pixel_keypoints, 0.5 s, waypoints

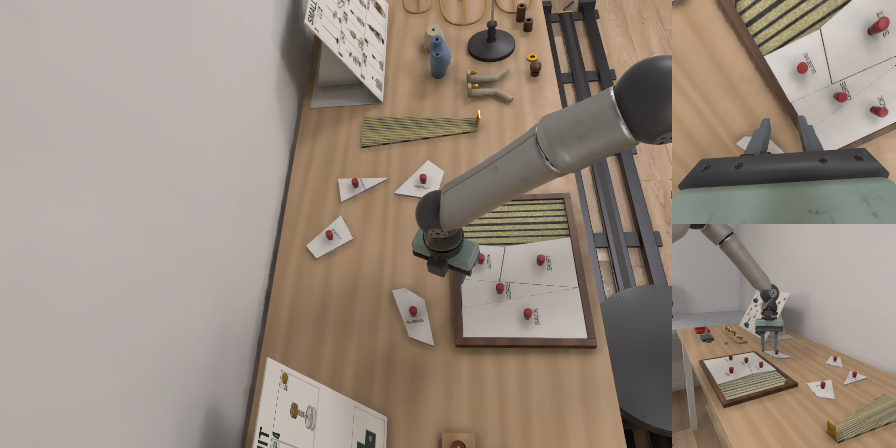R 217 93 1140, 23 49 84, 85 32 -42, 38. Base. Camera 1062, -17 -58 -80

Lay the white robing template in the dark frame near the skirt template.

R571566494562607490590624490 B500500500
